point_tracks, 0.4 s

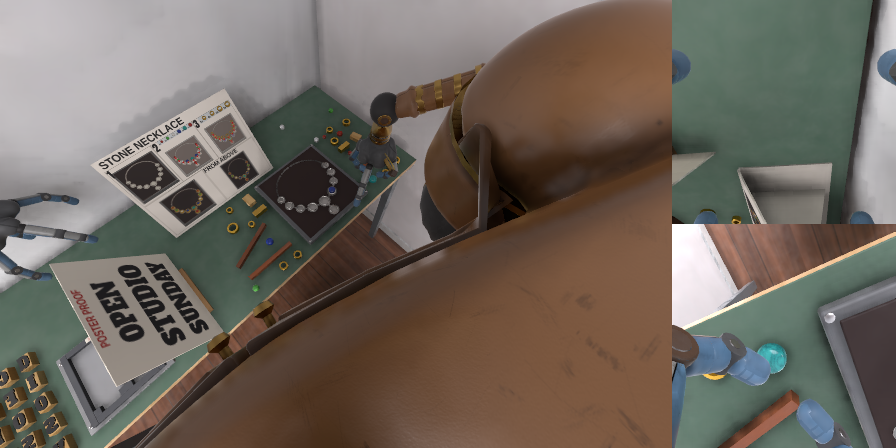R 129 -186 911, 0 40 92, -91 -37 16, 36, tips 0 -28 163, 146 0 158, 0 28 163, -140 0 163. L -761 36 684, 15 26 95, -99 -4 16, 190, tips 0 105 179, 105 0 179, 0 -105 179, -105 0 179. Base. Camera 811, 0 -40 -92
0: (375.3, 150.1, 0.801)
1: (377.6, 174.7, 0.907)
2: (363.1, 169.4, 0.916)
3: (0.000, -0.028, 0.163)
4: (0.146, 0.000, 0.158)
5: (0.000, 0.028, 0.163)
6: (-0.140, 0.000, 0.163)
10: (-6.6, 225.2, 0.569)
11: (26.7, 234.5, 0.701)
12: (88.8, 238.0, 0.667)
13: (0.000, 0.105, 0.179)
14: (0.105, 0.000, 0.179)
15: (0.000, -0.105, 0.179)
16: (-0.105, 0.000, 0.179)
base: (0.000, 0.000, 0.000)

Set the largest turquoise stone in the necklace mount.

0: (378.4, 151.6, 0.814)
1: (380.5, 175.0, 0.921)
2: (365.8, 170.8, 0.928)
5: (-0.001, 0.028, 0.163)
6: (-0.146, 0.000, 0.157)
10: (-6.6, 225.2, 0.569)
11: (26.8, 234.5, 0.701)
12: (88.8, 238.0, 0.667)
